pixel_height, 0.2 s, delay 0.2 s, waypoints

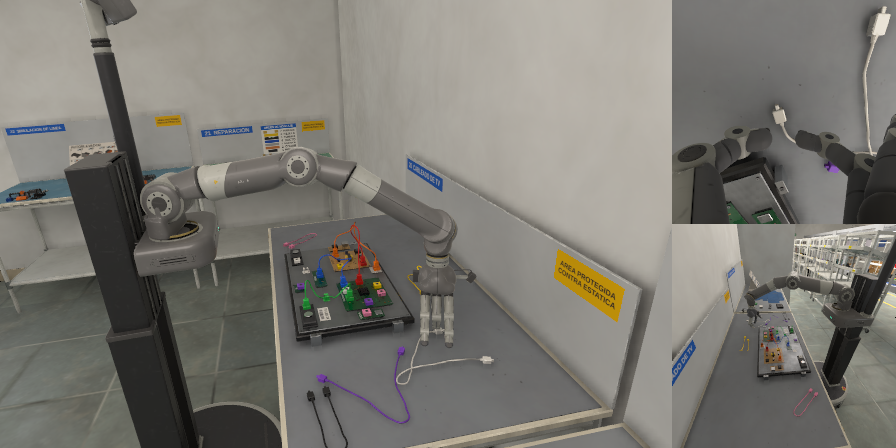R 240 695 993, -1 100 -6, -20 -6 -98, 26, tips 0 -26 158, 30 125 157, 0 23 161, -30 124 157. Base. Camera 739, -2 36 93, 100 6 0

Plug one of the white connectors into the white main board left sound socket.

R437321040500468500499t500500500i500500500m500500500r500499501
